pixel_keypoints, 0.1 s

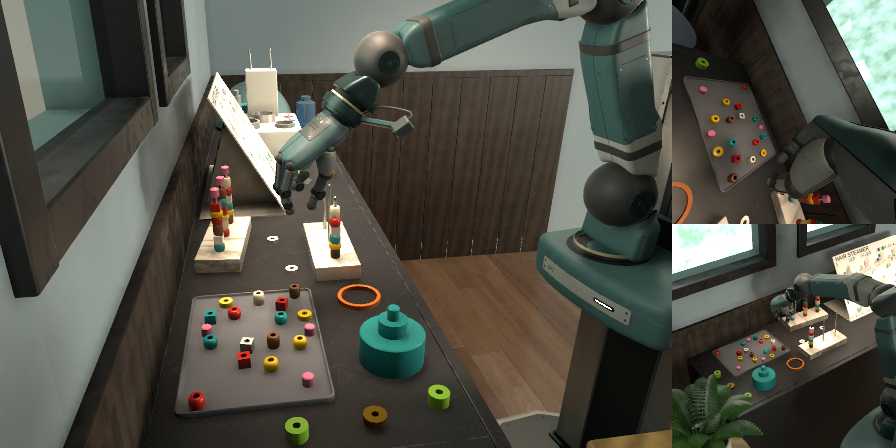R -52 -30 804, -12 81 57, -85 21 -48, 10, tips 15 29 124, 15 64 126, 6 43 75. Base. Camera 454, 0 -92 -39

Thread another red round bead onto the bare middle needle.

R452387452458498452437506448t500500500i499500500m500500500 B500500500
